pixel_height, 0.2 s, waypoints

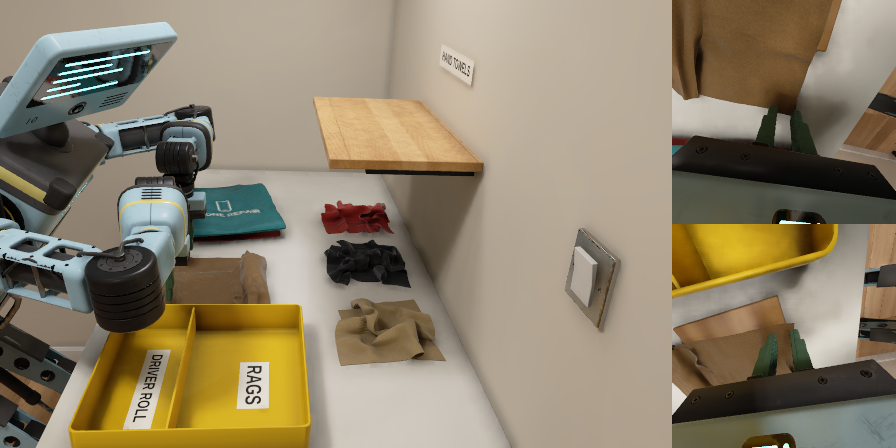R -311 624 1049, -1 100 0, -99 -1 -10, 19. L -316 618 1260, 3 100 1, -99 3 -11, 20. Base. Camera 661, 2 40 92, 100 -5 0

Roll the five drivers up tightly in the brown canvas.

R162294033500500500500 L178248032500500500500 B500500500
